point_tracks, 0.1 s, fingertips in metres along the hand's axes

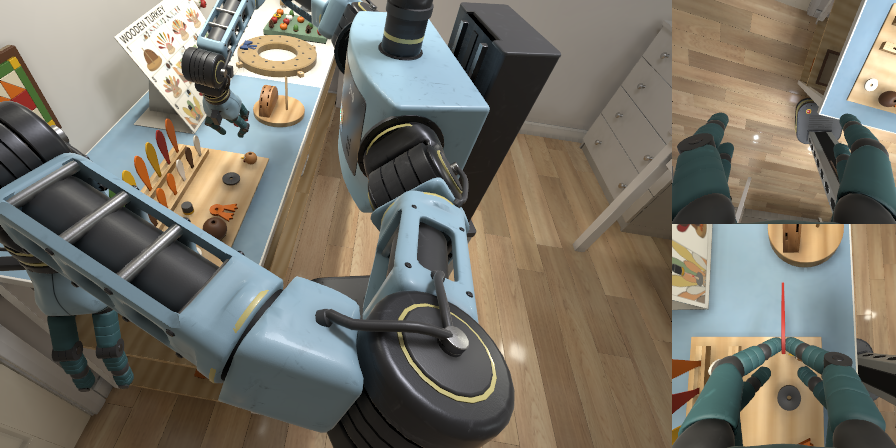R -267 -254 935, -2 26 96, 99 16 -2, 0, tips 19 -8 131, 19 7 131, -19 23 131, -19 -23 131. L -242 105 407, -8 65 76, -10 -76 64, 112, tips 19 66 131, 19 -66 131, -19 -66 131, -19 66 131. Base. Camera 1468, 8 -65 -75
0: (218.4, 97.1, 0.819)
1: (228.1, 124.3, 0.935)
2: (235.7, 125.5, 0.935)
3 thumb: (0.019, -0.008, 0.131)
4 index: (0.019, 0.007, 0.131)
5 middle: (-0.019, 0.023, 0.131)
6 ring: (-0.019, -0.023, 0.131)
10: (70.0, 254.4, 0.316)
11: (135.1, 267.5, 0.449)
12: (102.5, 376.9, 0.365)
13 thumb: (0.019, 0.066, 0.131)
14 index: (0.019, -0.066, 0.131)
15 middle: (-0.019, -0.066, 0.131)
16 ring: (-0.019, 0.066, 0.131)
base: (0.000, 0.000, 0.000)

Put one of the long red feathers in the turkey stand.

0: (230.6, 94.3, 0.871)
1: (239.6, 117.2, 0.989)
2: (246.8, 118.2, 0.988)
3 thumb: (0.019, 0.001, 0.127)
4 index: (0.019, -0.006, 0.124)
10: (70.6, 253.9, 0.316)
11: (135.4, 267.4, 0.449)
12: (102.6, 376.6, 0.365)
